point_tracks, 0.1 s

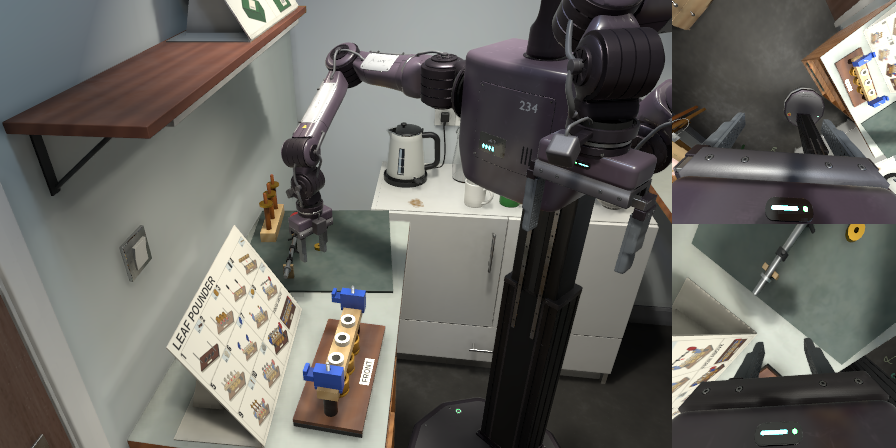R -60 74 1395, 4 86 51, 75 -37 55, 57. L 287 18 631, 4 85 52, -62 -39 68, 110. Base. Camera 930, -4 -85 -52
0: (309.3, 211.8, 1.333)
1: (301.0, 256.8, 1.374)
2: (323.4, 245.4, 1.416)
10: (595.6, 145.5, 0.569)
11: (526.7, 217.6, 0.675)
12: (627.9, 261.8, 0.587)
base: (0.000, 0.000, 0.000)

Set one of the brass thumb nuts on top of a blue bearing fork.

0: (309.4, 208.0, 1.386)
1: (303.0, 252.1, 1.423)
2: (321.3, 239.6, 1.473)
10: (595.9, 145.8, 0.568)
11: (526.9, 217.8, 0.675)
12: (628.1, 262.2, 0.587)
